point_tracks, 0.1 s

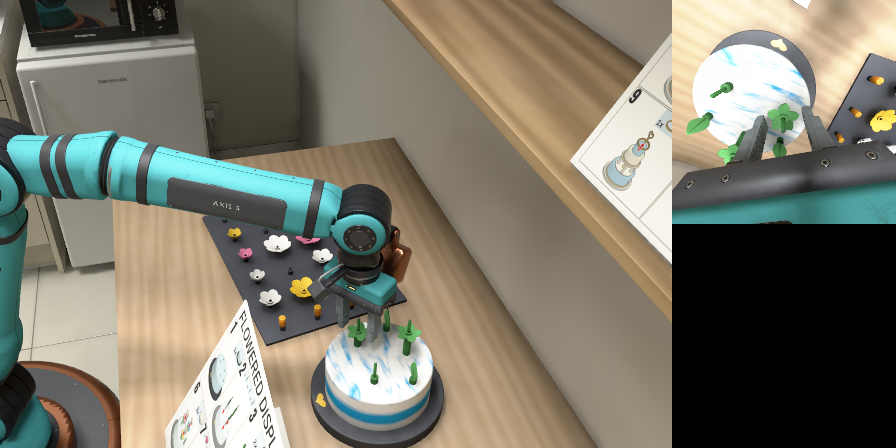R 36 171 1167, -1 79 61, -81 -37 46, 47. Camera 982, 1 -79 -61
0: (359.1, 271.6, 1.094)
1: (373.6, 334.5, 1.152)
2: (340.6, 317.1, 1.183)

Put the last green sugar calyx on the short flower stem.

0: (356.6, 245.9, 1.081)
1: (372.1, 311.4, 1.137)
2: (337.1, 293.2, 1.170)
